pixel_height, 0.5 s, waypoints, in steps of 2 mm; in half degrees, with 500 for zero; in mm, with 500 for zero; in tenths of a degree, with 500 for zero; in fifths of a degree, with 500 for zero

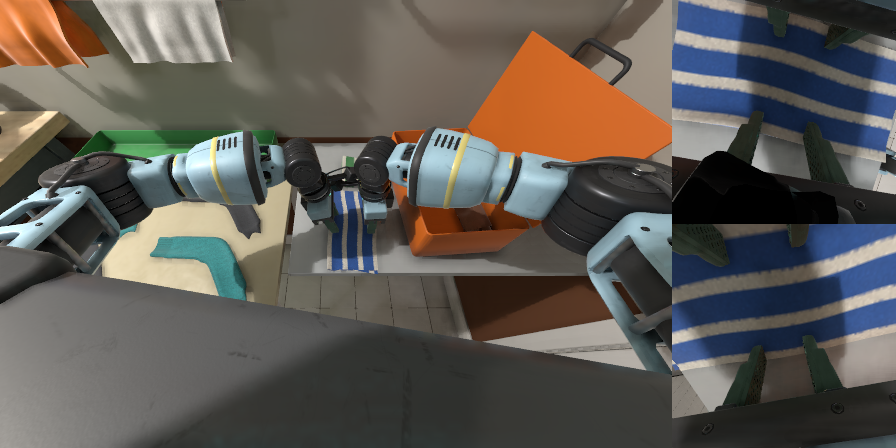R 92 501 328, 7 100 0, -2 1 100, 39. L -5 495 329, 30 95 1, 1 0 -100, 43. Base. Head 9 57. Camera 1308, 0 84 54, 100 0 0

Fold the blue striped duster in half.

R369223399500499499503 L334221402500502500500 B500500500 E500500
